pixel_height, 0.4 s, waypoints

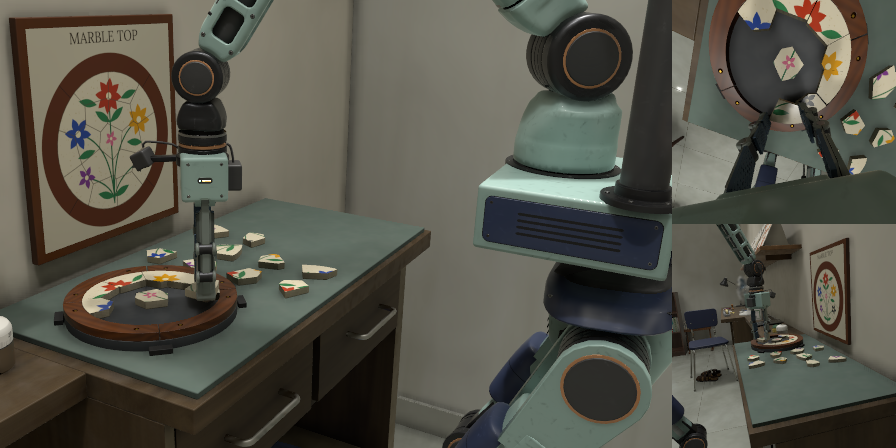R -170 396 966, -1 100 0, -22 -1 98, 51. Base. Camera 468, 1 31 95, 100 -4 0

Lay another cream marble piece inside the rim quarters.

R203278071500499500494
